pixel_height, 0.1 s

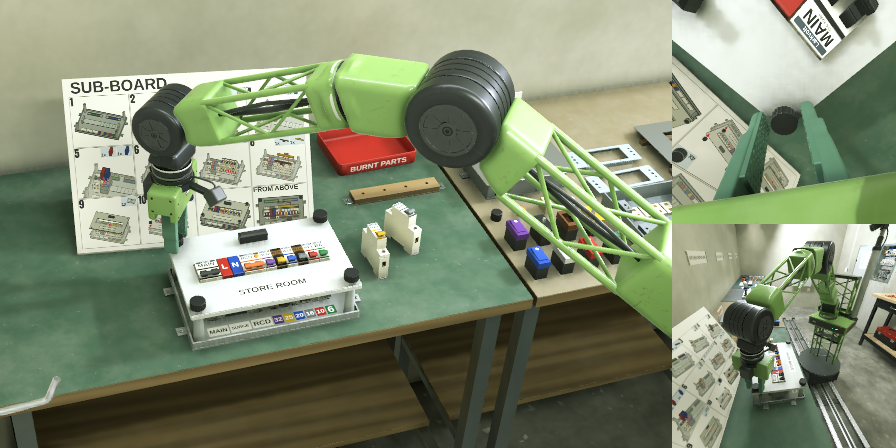R -209 1088 1333, 0 100 0, -20 0 -98, 34. Base. Camera 1165, 3 61 79, 100 -5 0

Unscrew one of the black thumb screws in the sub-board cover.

R175243078500500500476 B500500500
